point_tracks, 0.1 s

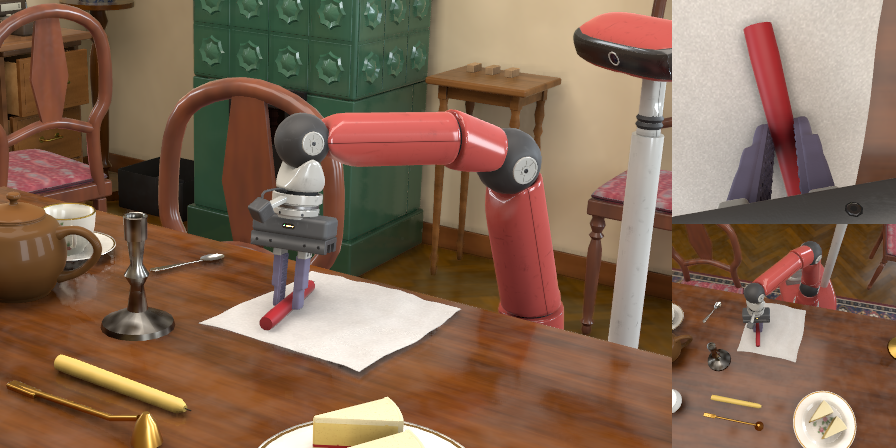R -67 105 1576, -9 98 15, -94 -13 32, 18. Camera 607, 3 -95 -31
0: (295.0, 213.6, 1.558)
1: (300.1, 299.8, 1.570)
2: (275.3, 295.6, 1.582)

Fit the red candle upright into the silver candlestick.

0: (295.7, 204.5, 1.552)
1: (294.1, 289.8, 1.569)
2: (280.9, 287.5, 1.575)
